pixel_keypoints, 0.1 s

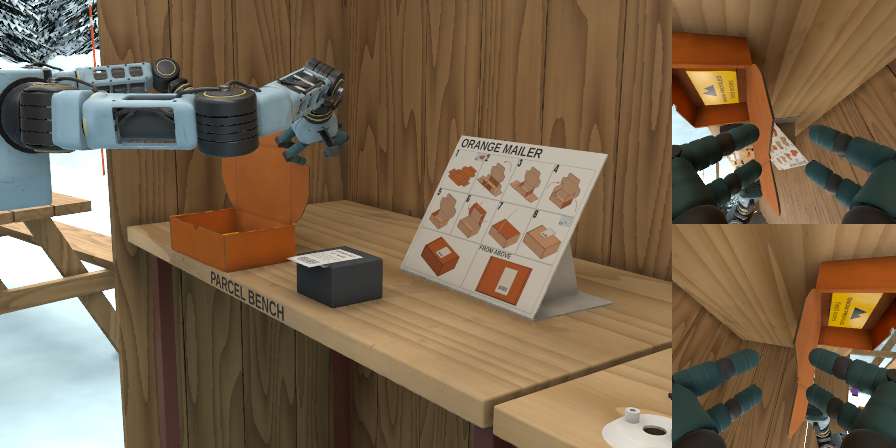R -51 -141 1646, -11 51 85, -89 32 -31, 39, tips 19 -27 112, 19 28 112, -19 27 112, -19 -27 112. L -263 -198 1927, 67 72 -17, 61 -40 68, 39, tips 19 27 112, 19 -27 112, -19 -27 112, -19 27 112. Base. Camera 1289, 0 -98 -20

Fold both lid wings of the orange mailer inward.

R475349508482398507459409509t500503498i500497498m500497498r500503498 L359330496399378495384389497t500497498i500503498m500502498r500498498 B500500500
